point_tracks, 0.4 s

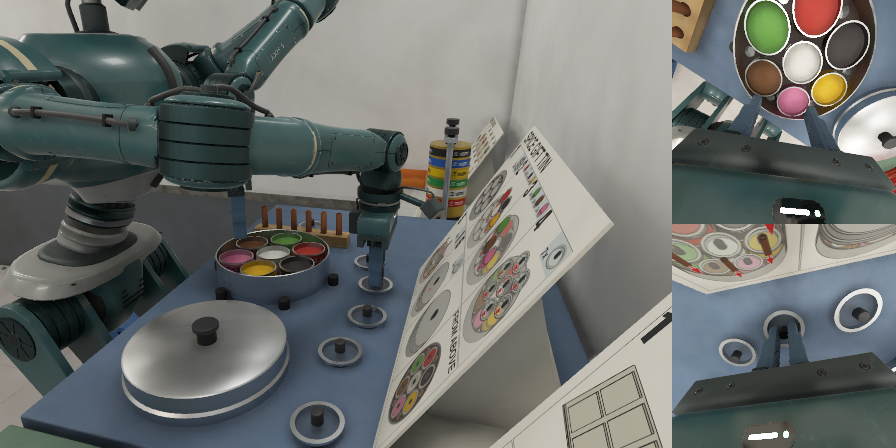R 66 86 730, -1 93 36, -25 35 -90, 12. L -162 -1 744, 0 93 36, 21 35 -91, 60. Base. Camera 365, 0 -93 -36
0: (378.4, 206.2, 0.686)
1: (376.8, 270.6, 0.744)
2: (373.6, 279.6, 0.715)
10: (232.9, 151.9, 0.700)
11: (239.2, 231.4, 0.707)
12: (238.4, 214.5, 0.780)
base: (0.000, 0.000, 0.000)

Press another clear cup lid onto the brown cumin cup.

0: (378.3, 200.6, 0.683)
1: (376.0, 267.4, 0.736)
2: (374.0, 272.8, 0.718)
10: (264.4, 130.5, 0.768)
11: (267.9, 200.4, 0.790)
12: (268.4, 192.5, 0.834)
